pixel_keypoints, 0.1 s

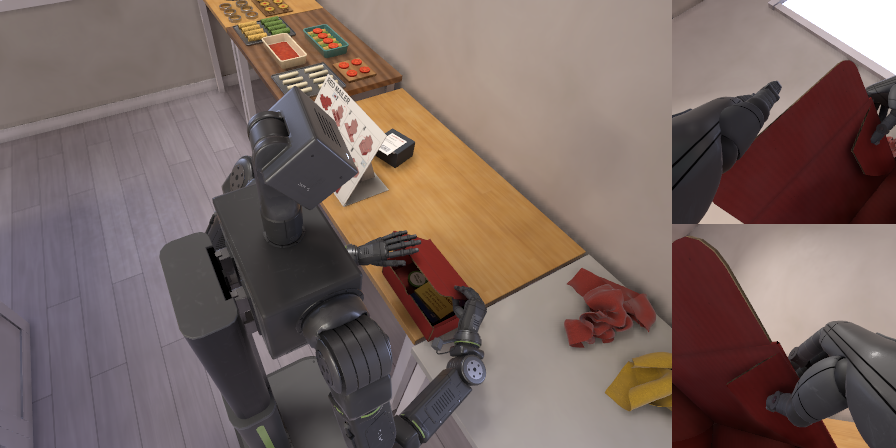R 315 173 1042, -18 -52 84, 57 -75 -34, 1, tips 11 28 104, 18 42 104, 3 41 106, -10 41 101, -24 40 92. L 170 97 1051, 86 23 46, -51 47 72, 25, tips 46 -87 63, 22 -120 83, 4 -129 86, -15 -122 82, -34 -103 71. Base. Camera 1884, 1 -64 -77

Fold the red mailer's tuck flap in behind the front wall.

R641648502618601501621595503t500536480i498483490m502479485r501495497l500499499 L539567455567591465582579462t500500500i501498497m500500500r500501501l500500500 B500500500
